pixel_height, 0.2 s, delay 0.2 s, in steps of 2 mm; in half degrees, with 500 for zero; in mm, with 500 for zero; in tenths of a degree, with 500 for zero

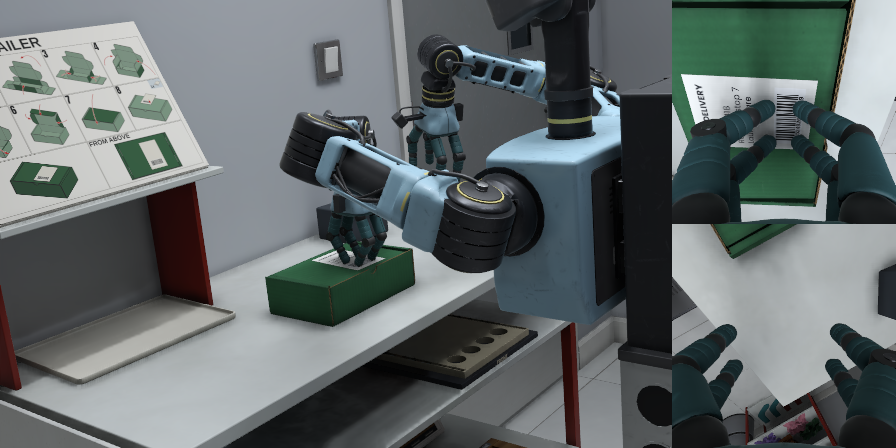R 149 359 1732, -10 97 23, -40 -25 88, 80, tips 19 -48 131, 19 48 131, -19 48 131, -19 -49 131. L -10 478 1612, -2 100 2, 75 3 -66, 14, tips 18 15 131, 19 -15 131, -19 -15 131, -19 15 131. Base. Camera 1412, -3 25 97, 99 11 0

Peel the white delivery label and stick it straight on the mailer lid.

R433168526500500500501t500500500i500500500m500501500r500500500 L353242480500498501528t500519500i500481500m500482500r500519500 B500500500
